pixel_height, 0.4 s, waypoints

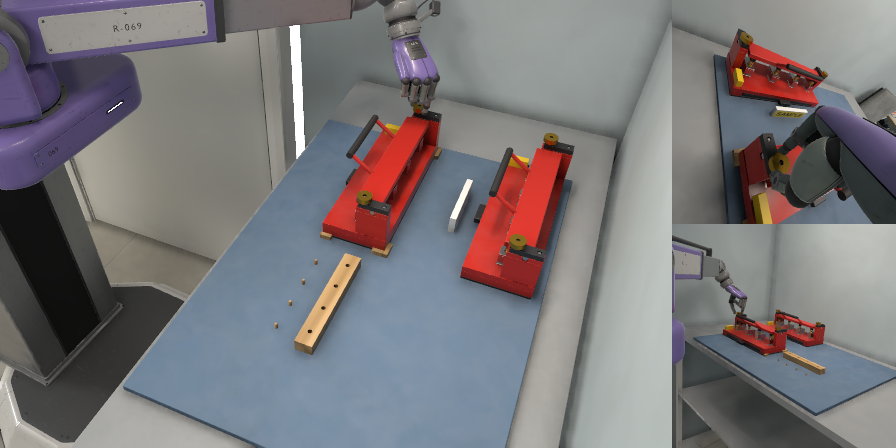R 169 694 1064, 0 100 0, 40 1 -92, 3, tips 13 31 121, 17 65 123, 7 33 70, -8 29 64, -17 31 57. Base. Camera 820, 0 69 72, 100 0 0

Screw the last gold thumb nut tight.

R419103127500501500502t500499500i500501500m500500500r500501500l499500500 B500500500
